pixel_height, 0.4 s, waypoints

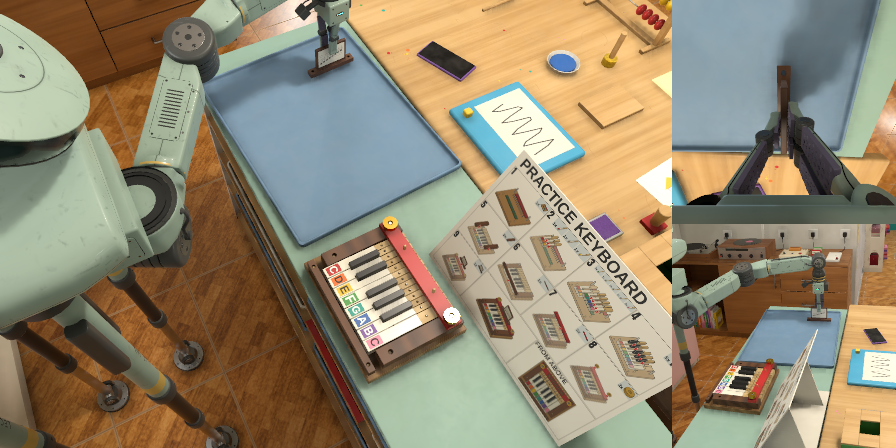R -15 924 1054, 0 100 0, -51 0 86, 7. Base. Camera 1012, 0 86 51, 100 0 0

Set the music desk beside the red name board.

R336041147500509500493 B500500500
